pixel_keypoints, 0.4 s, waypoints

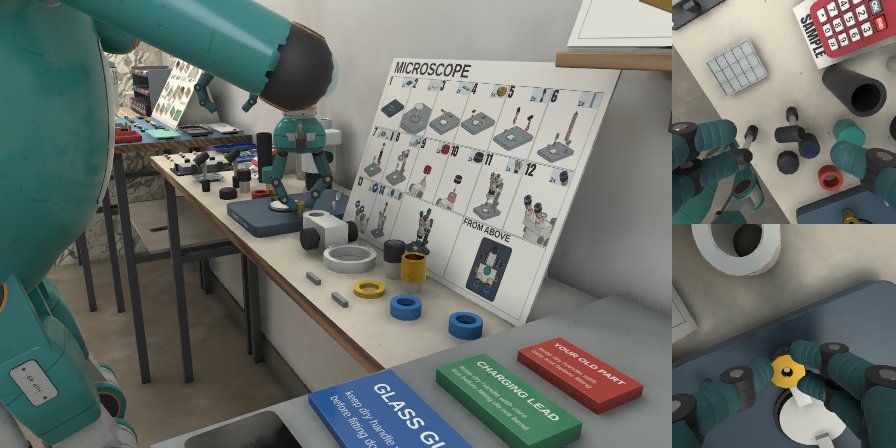R -63 -41 951, -1 95 30, -99 3 -14, 12, tips 0 -15 144, 12 12 145, -12 15 146. L -240 -258 1213, 0 95 31, 100 1 -2, 57, tips 0 38 136, 12 -37 137, -12 -37 137. Base. Camera 305, 0 -95 -31

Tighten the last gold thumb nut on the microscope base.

R462361499470464498458464502t500526486i500481491m500476489 L390245500411328500374328500t500500499i500500500m500500500
